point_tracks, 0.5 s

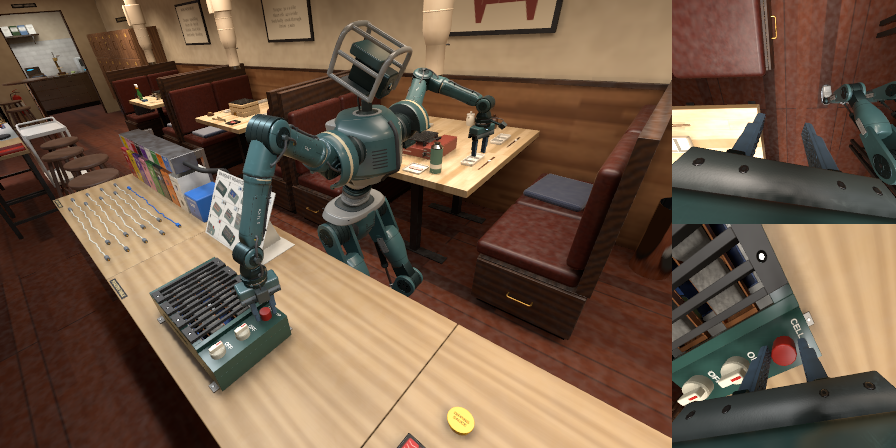R -202 253 950, 9 84 53, 85 -34 39, 39. L 643 -325 1497, 9 83 54, -85 35 -39, 52. Base. Camera 814, -9 -84 -54
0: (254.9, 280.0, 0.887)
1: (254.5, 316.1, 0.939)
2: (273.8, 306.9, 0.962)
10: (481.5, 124.4, 1.431)
11: (472.1, 153.0, 1.483)
12: (483.0, 148.8, 1.511)
base: (0.000, 0.000, 0.000)

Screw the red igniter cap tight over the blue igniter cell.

0: (253.9, 279.6, 0.888)
1: (256.0, 318.0, 0.932)
2: (270.5, 304.3, 0.972)
